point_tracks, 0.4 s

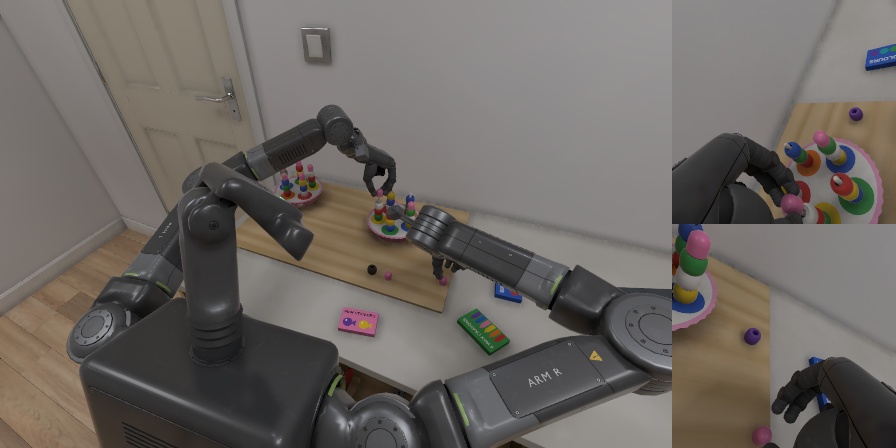R 251 106 769, 7 76 64, 77 -45 46, 26, tips 15 26 124, 24 67 125, 6 67 125, -10 40 66, -21 39 60. L 112 -87 873, 7 77 63, -93 28 -24, 11, tips 15 -33 124, 24 -60 125, 6 -58 125, -10 -41 60, -21 -40 55. Base. Camera 1403, -7 -77 -64
0: (452.8, 229.8, 0.692)
1: (438.5, 274.5, 0.759)
2: (450.8, 264.1, 0.780)
3: (0.015, 0.026, 0.124)
4: (0.024, 0.067, 0.125)
5: (0.006, 0.067, 0.125)
6: (-0.010, 0.040, 0.066)
7: (-0.021, 0.039, 0.060)
10: (379.1, 147.4, 0.797)
11: (372.9, 191.2, 0.869)
12: (383.7, 188.1, 0.877)
13: (0.015, -0.033, 0.124)
14: (0.024, -0.060, 0.125)
15: (0.006, -0.058, 0.125)
16: (-0.010, -0.041, 0.060)
17: (-0.021, -0.040, 0.055)
base: (0.000, 0.000, 0.000)

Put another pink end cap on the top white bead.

0: (452.2, 231.4, 0.694)
1: (437.9, 275.9, 0.760)
2: (450.2, 265.7, 0.781)
3: (0.015, 0.027, 0.124)
5: (0.007, 0.067, 0.125)
10: (379.0, 147.2, 0.799)
11: (374.7, 190.2, 0.873)
12: (381.6, 188.2, 0.878)
13: (0.016, -0.038, 0.123)
14: (0.023, -0.056, 0.124)
15: (0.006, -0.058, 0.124)
16: (-0.010, -0.042, 0.060)
17: (-0.021, -0.040, 0.054)
